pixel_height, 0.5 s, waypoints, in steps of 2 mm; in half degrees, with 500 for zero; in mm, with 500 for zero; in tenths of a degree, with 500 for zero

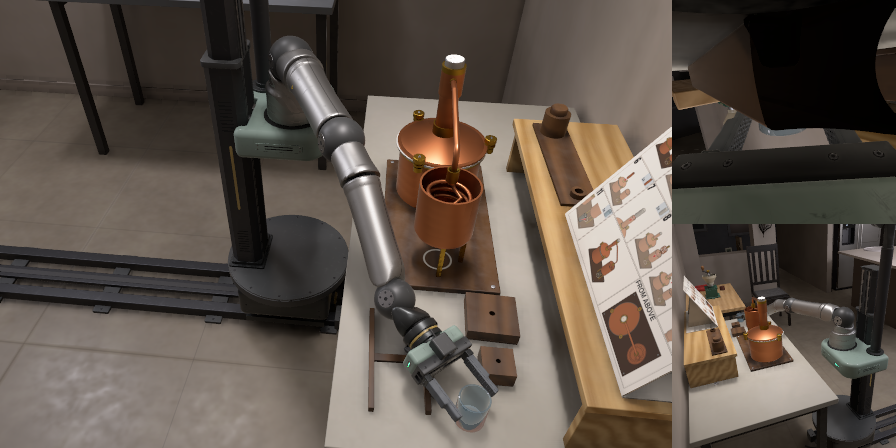R 238 843 500, 54 21 -81, 83 0 56, 73. Base. Camera 1596, 1 67 75, 100 -1 0

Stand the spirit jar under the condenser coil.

R473401376500499500477 B499500500
